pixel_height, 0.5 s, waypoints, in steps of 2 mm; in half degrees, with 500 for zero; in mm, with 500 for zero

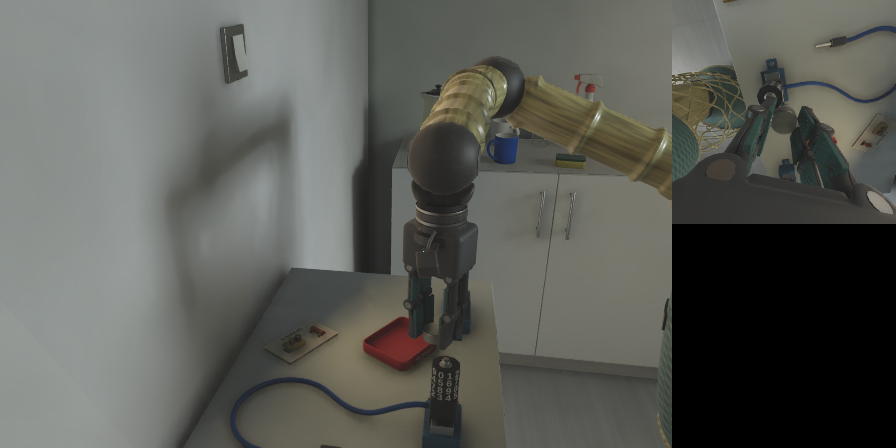R 123 422 647, 0 100 0, -79 0 61, 31. Camera 1391, -1 39 92, 100 3 0

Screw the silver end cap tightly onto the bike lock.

R446341479499476500469
